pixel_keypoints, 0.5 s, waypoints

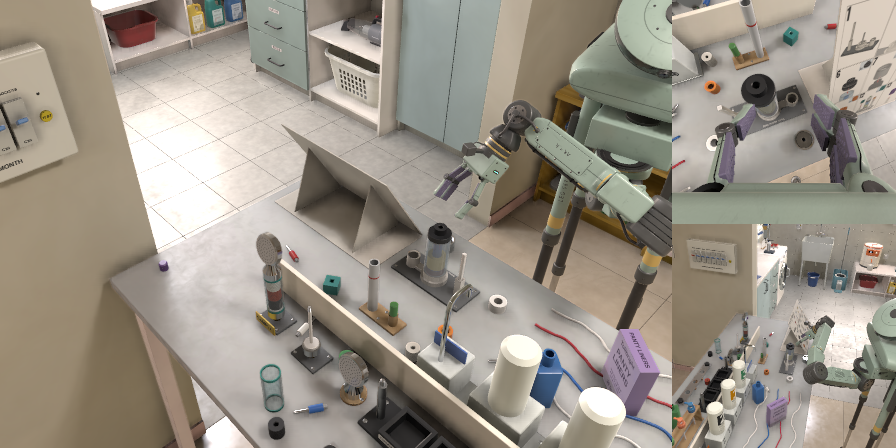R 275 -51 1415, -58 75 32, -37 -59 72, 72. Base. Camera 1944, -1 -77 -64

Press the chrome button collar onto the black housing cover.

R641431572620502573603470570 B500500500
